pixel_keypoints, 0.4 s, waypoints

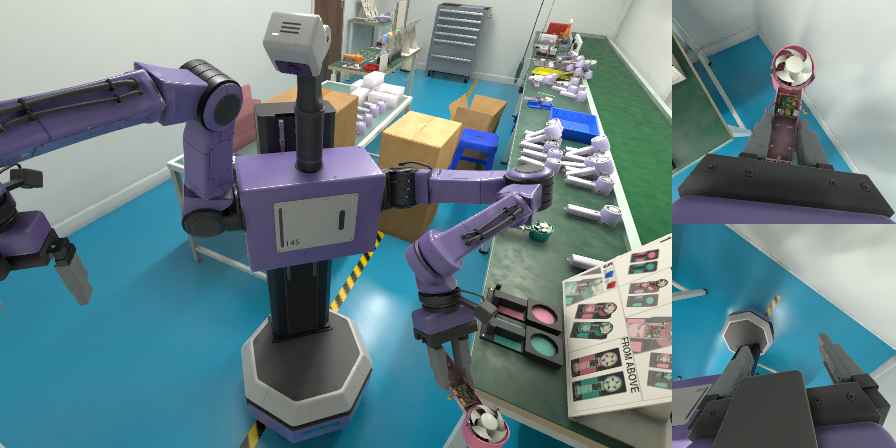R -391 99 456, -5 79 61, -96 14 -25, 94. L 200 260 595, 18 98 7, -93 19 -33, 35. Base. Camera 720, 5 -79 -61

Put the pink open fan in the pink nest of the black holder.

R153504501252598500152624500 L604624500610728510620722491 B501500636
